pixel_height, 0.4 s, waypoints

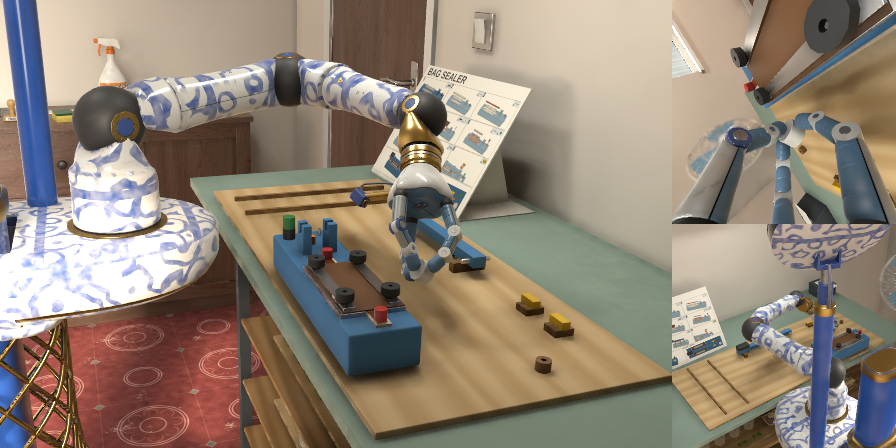R 116 362 907, -7 65 -75, 75 53 39, 17, tips 0 -5 145, 21 11 146, -19 9 146. Base. Camera 470, 1 32 95, 100 -2 0

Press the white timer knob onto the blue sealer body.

R429276087479470547485t500503499i492498497m507497497
